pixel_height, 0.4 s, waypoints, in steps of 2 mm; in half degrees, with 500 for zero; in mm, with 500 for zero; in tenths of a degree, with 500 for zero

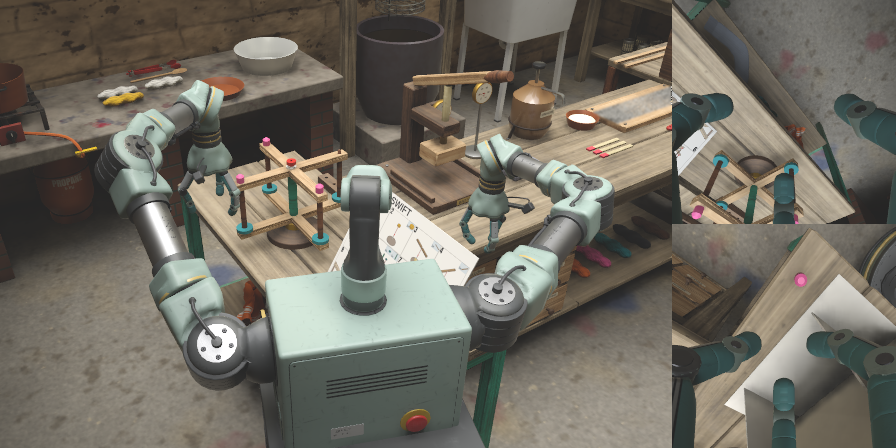R 355 976 1362, 0 100 0, -77 0 -63, 40, tips 0 -28 147, 24 14 146, -24 14 147. L -274 815 1288, -1 100 0, -91 -1 -42, 84, tips 0 50 147, 44 -25 147, -43 -25 146. Base. Camera 1959, 0 56 83, 100 1 0

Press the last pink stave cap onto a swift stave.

R484301410500500500500i500500500m500500500 L214201572500500500500t500500500i500500500m500500500 B500500500
